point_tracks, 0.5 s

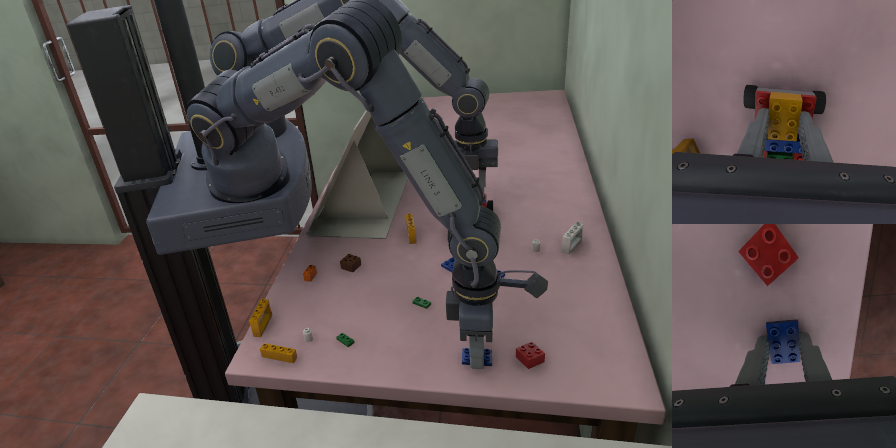R 229 208 908, 14 86 50, -21 52 -83, 31. L 311 -72 1279, 13 85 50, 96 1 -27, 30. Base. Camera 1417, -14 -85 -50
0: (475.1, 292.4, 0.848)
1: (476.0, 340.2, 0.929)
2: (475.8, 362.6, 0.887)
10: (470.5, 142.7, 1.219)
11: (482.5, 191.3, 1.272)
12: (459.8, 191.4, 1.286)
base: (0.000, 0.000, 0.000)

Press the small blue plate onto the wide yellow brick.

0: (475.1, 292.0, 0.848)
1: (475.9, 346.3, 0.917)
2: (475.8, 355.1, 0.900)
10: (470.5, 142.6, 1.219)
11: (486.0, 191.1, 1.270)
12: (456.5, 191.3, 1.288)
